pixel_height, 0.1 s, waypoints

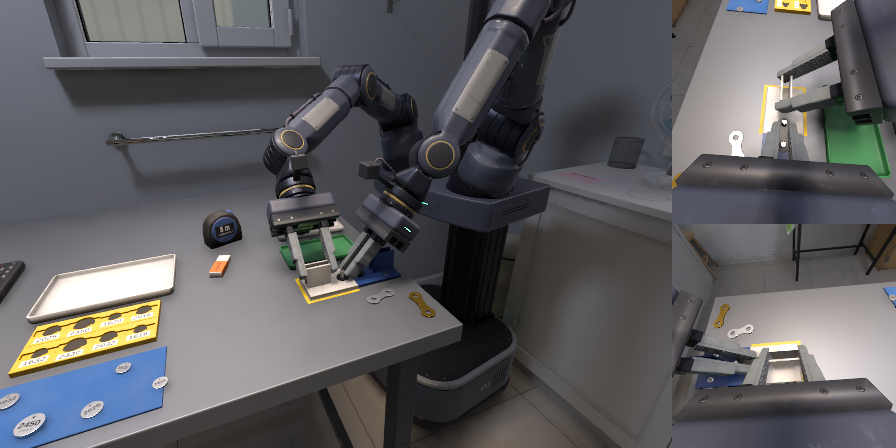R -36 276 464, 27 69 -68, -93 -1 -37, 40. L 18 290 485, -60 77 -22, -35 0 94, 11. Camera 312, -1 40 92, 100 2 0

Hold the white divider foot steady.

R317267036499500499490 L350267021500499500515
